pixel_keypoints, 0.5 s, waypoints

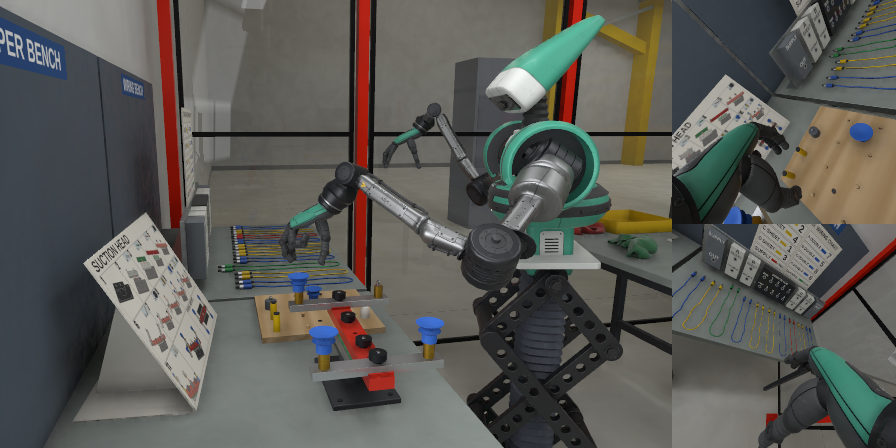R 239 -212 1810, -1 98 21, -98 -4 17, 96, tips 15 -12 123, 21 106 124, 4 106 125, -13 107 122, -28 104 102. L -66 76 1141, -4 98 20, 95 9 -29, 55, tips 15 -12 124, 24 -82 125, 7 -83 125, -10 -40 66, -21 -39 60. Base. Camera 463, 1 -98 -20

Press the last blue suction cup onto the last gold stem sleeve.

R566361500t500500500 L476510630492580628462576627t500500500i500500500m500500500r500500500l500500500 B500500500
